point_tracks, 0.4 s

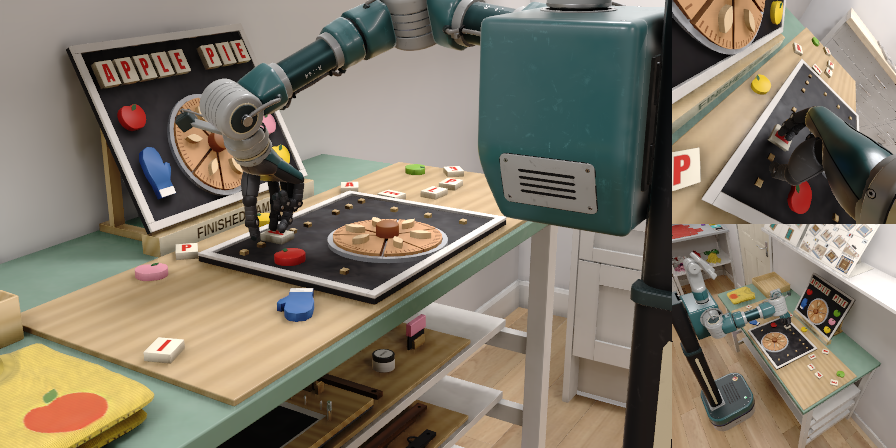R -108 5 1405, -2 97 24, 52 -20 83, 43, tips 15 17 124, 24 76 125, 6 76 125, -10 40 66, -21 39 60. Base. Camera 480, -2 -95 -30
0: (265.6, 150.0, 1.376)
1: (253.5, 230.1, 1.379)
2: (277.3, 222.0, 1.431)
3: (0.015, 0.017, 0.124)
4: (0.024, 0.076, 0.125)
5: (0.006, 0.076, 0.125)
6: (-0.010, 0.040, 0.066)
7: (-0.021, 0.039, 0.060)
base: (0.000, 0.000, 0.000)

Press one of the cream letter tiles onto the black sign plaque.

0: (269.4, 150.2, 1.387)
1: (262.3, 229.7, 1.401)
2: (285.5, 217.7, 1.452)
4: (0.023, 0.076, 0.125)
6: (-0.010, 0.041, 0.066)
7: (-0.021, 0.039, 0.059)
